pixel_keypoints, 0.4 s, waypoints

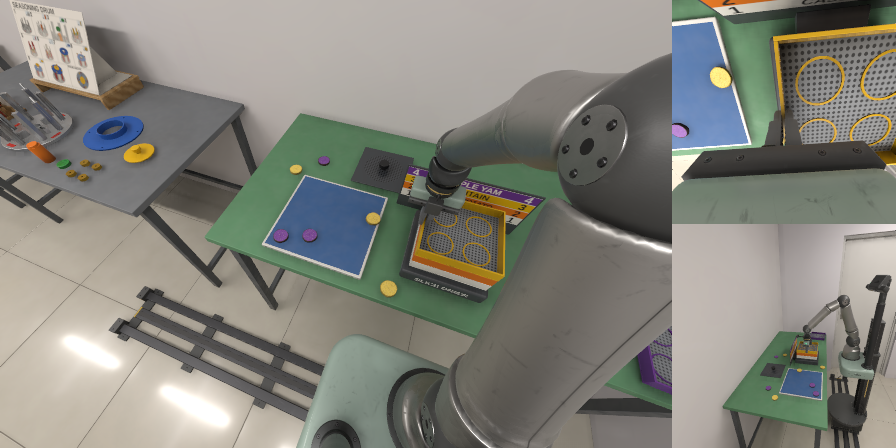R 226 -11 666, 0 57 82, 93 29 -21, 3. Base. Camera 686, 0 -56 -83

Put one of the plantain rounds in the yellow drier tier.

R602445499572486508602499491 B500500500
